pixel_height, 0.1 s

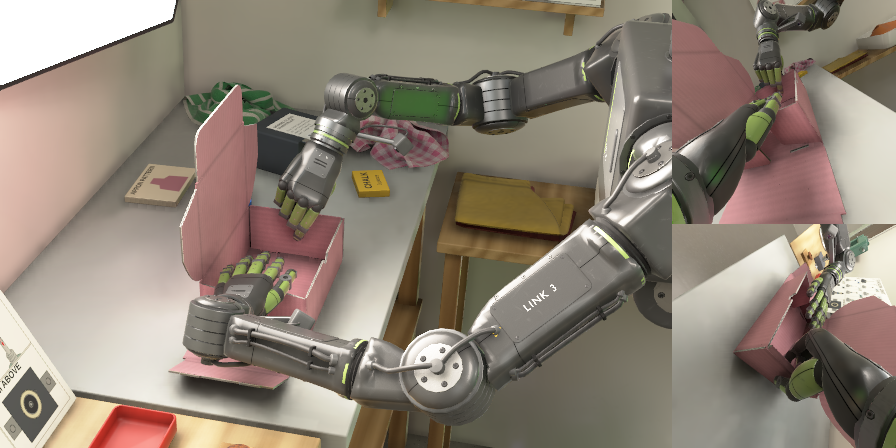R -33 810 1432, -33 94 13, -24 5 -97, 2, tips 13 32 123, 17 52 122, 7 46 63, -10 43 56, -22 42 51. L -68 850 1232, 18 88 44, -5 46 -89, 27, tips 51 -105 74, 26 -142 99, 4 -153 102, -18 -145 97, -40 -123 84. Base. Camera 856, 1 48 87, 100 -3 0

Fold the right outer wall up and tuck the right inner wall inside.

R297234041490500502498t505522492i502487494m499500500r500500500l501500501 L268331000499500498501t499500501i500498497m500500500r500500500l500500500 B500500500
